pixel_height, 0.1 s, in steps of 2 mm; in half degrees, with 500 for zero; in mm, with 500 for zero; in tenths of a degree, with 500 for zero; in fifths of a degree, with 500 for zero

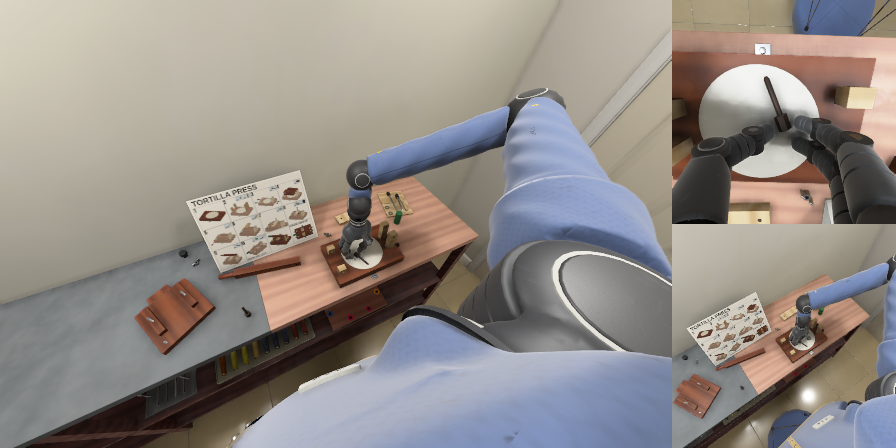R 75 760 516, 0 100 -1, -92 0 -39, 22, tips 0 -23 176, 15 22 178, -15 21 178. Base. Head -30 49. Camera 1701, 0 75 66, 100 0 0

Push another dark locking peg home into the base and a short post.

R354250469500500500492t500504500i500495500m500495500 B500500500
